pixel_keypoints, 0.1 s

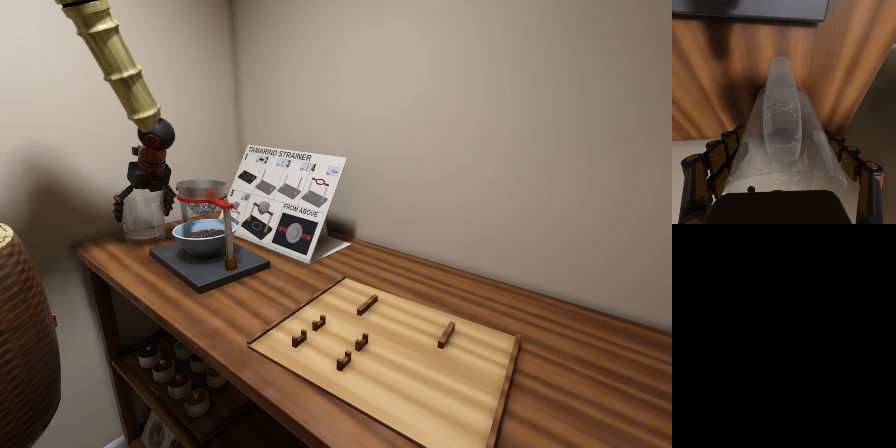R -567 -30 985, -45 69 56, -61 22 -76, 113. Base. Camera 384, 3 -95 -32

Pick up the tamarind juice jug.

R313437500329478497284490504 B500500500
